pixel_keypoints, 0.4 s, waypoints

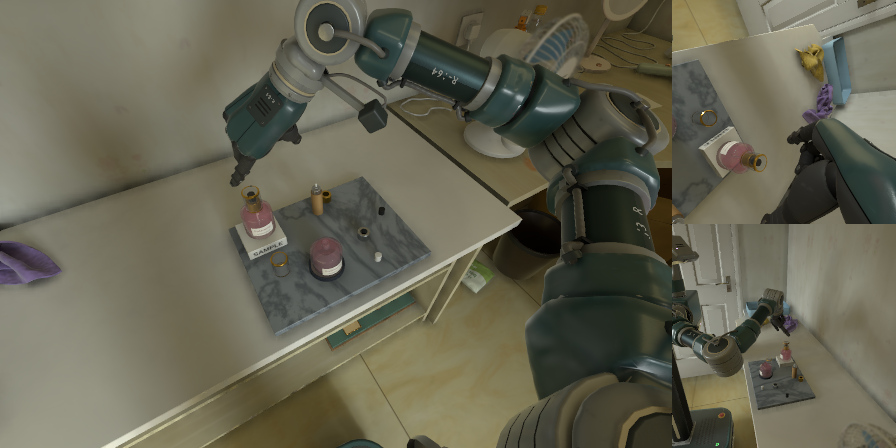R -108 -100 488, -18 18 97, -75 61 -26, 72, tips 15 -12 123, 16 105 124, 6 44 75, -10 40 66, -22 39 60. Camera 540, 0 -64 -77

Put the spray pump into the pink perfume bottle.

R475310595493370566443387575t500500500i500500500m500499500r500500501l501500499
